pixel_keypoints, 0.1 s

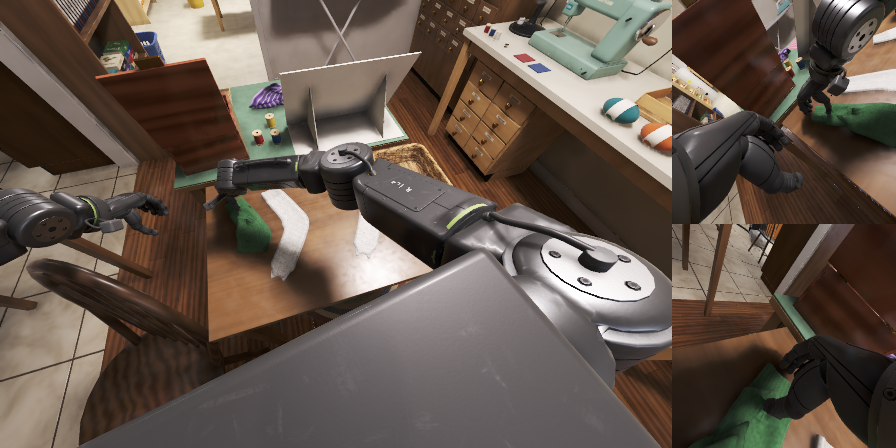R -323 -65 709, -4 54 84, -69 -62 36, 44, tips 12 11 104, 18 67 106, 3 68 105, -10 68 102, -23 69 92. L -413 -5 530, 10 50 86, 1 86 -50, 40, tips 12 -13 104, 17 -65 105, 3 -65 105, -10 -66 102, -23 -68 91. Base. Head -25 59. Camera 607, 0 -51 -86

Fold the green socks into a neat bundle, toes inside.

R383431518403482514392461518t500500500i500500500r500500500l500500500 L274447500318514497328477503t500500500m500500500r500500500l500500500 B500500500 E500500
